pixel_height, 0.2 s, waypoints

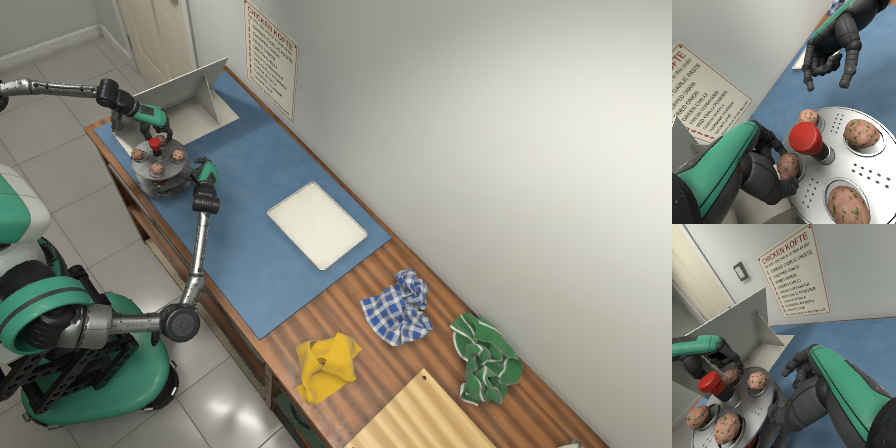R -305 1184 881, -71 50 49, 57 0 82, 30, tips 15 16 124, 15 78 126, 6 43 74, -10 40 66, -21 39 59. L -420 1191 991, 0 100 0, -97 0 -23, 20, tips 15 -21 124, 15 -70 126, 7 -43 69, -10 -41 61, -22 -40 56. Base. Camera 1354, 11 85 51, 99 -13 0

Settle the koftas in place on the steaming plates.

R192165166501489501499t500500500i500500500m500500500r500500500l500500500 L159138162500500500485t500497500i500504500m500500500r500500500l500500500 B500500500
